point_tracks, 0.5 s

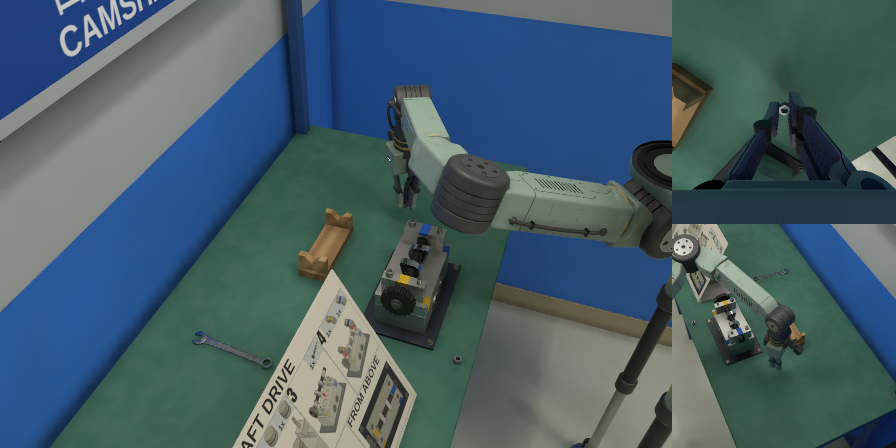R 153 -56 1368, 2 74 67, 95 -23 23, 11. Base. Camera 945, -3 -74 -67
0: (406.9, 154.1, 1.288)
1: (397.4, 199.5, 1.365)
2: (410.2, 196.4, 1.372)
base: (0.000, 0.000, 0.000)

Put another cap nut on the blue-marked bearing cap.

0: (420.0, 152.5, 1.210)
1: (414.5, 202.1, 1.284)
2: (418.1, 196.6, 1.297)
